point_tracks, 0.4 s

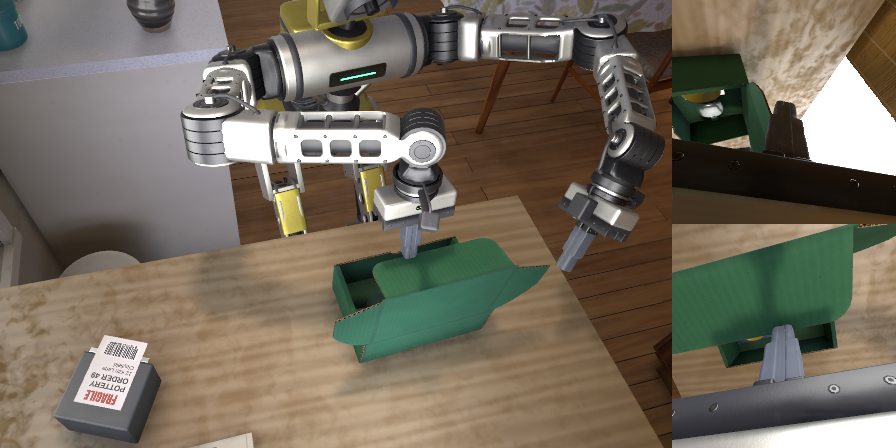R 115 39 868, 1 74 67, -95 21 -22, 0. L 379 64 904, -37 87 32, 30 44 -85, 0. Base. Camera 952, 6 -59 -81
0: (414.9, 188.5, 0.788)
1: (413.9, 246.5, 0.870)
2: (402.3, 249.3, 0.866)
10: (604.0, 197.1, 0.866)
11: (569.4, 264.8, 0.896)
12: (561.5, 258.8, 0.913)
base: (0.000, 0.000, 0.000)

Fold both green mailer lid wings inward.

0: (407.6, 162.4, 0.722)
1: (409.4, 226.3, 0.806)
2: (396.8, 229.6, 0.802)
10: (603.9, 196.9, 0.866)
11: (569.3, 264.6, 0.896)
12: (561.4, 258.6, 0.913)
